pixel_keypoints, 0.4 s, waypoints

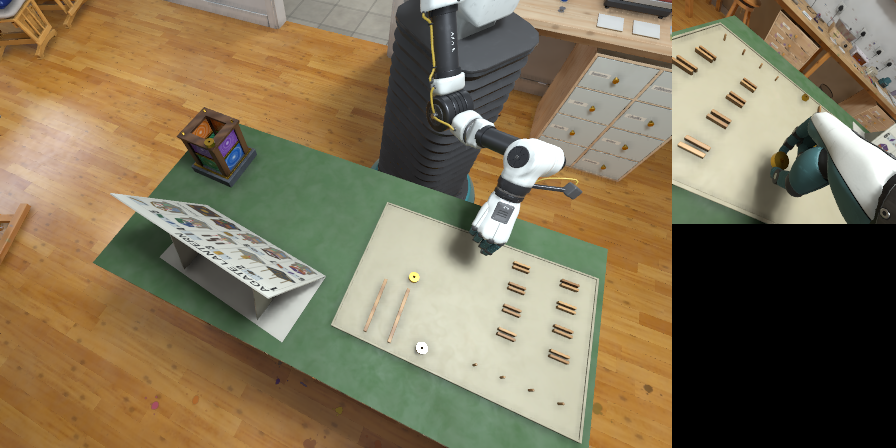R 359 49 788, 3 47 88, -45 79 -41, 9, tips 15 30 124, 15 64 125, 7 44 63, -10 41 57, -22 41 51. Base. Camera 823, -4 -47 -88

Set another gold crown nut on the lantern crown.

R669493500650523498647534503t501511497i502489497m500500500r499502499l501499500 B500500483
